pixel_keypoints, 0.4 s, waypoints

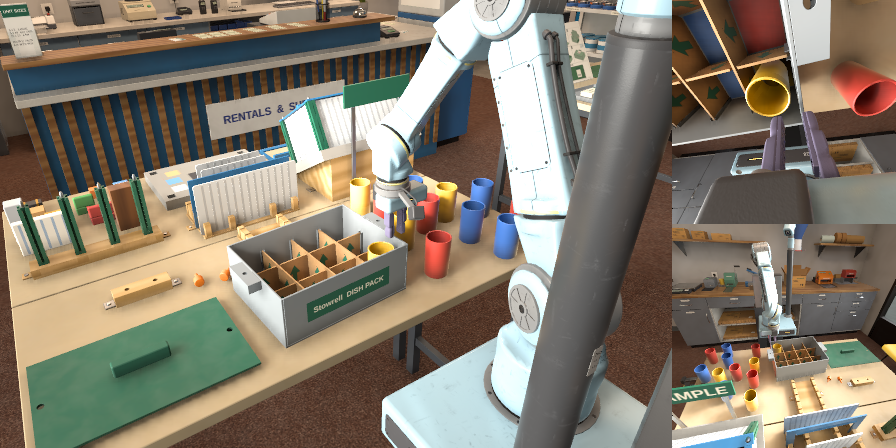R 113 13 1014, 4 87 50, 81 -31 49, 19. Base. Camera 661, -3 -87 -50

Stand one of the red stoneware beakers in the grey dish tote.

R595430534584513531599503533 B500500500
